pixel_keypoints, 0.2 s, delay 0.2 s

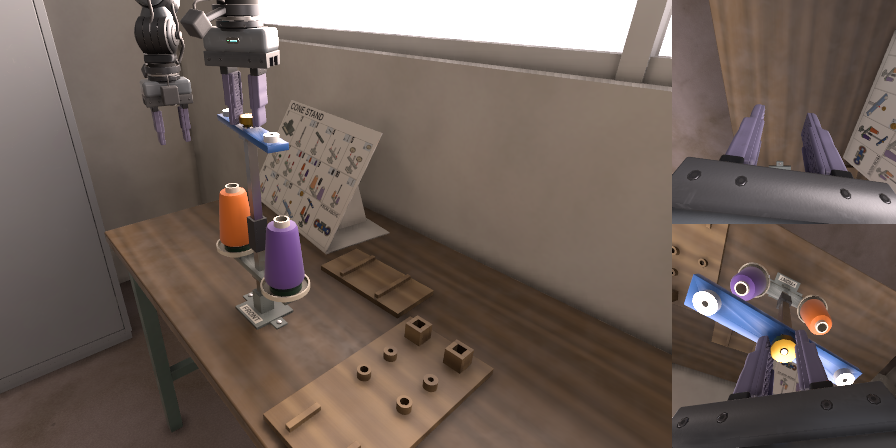R -134 -163 658, -1 89 46, -97 -13 23, 27. L -361 -195 970, -1 89 46, 87 -22 44, 42. Base. Camera 528, 1 -89 -46

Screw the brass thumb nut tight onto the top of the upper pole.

R404209500431340499392337501 L329285500352366500324371500 B500500500
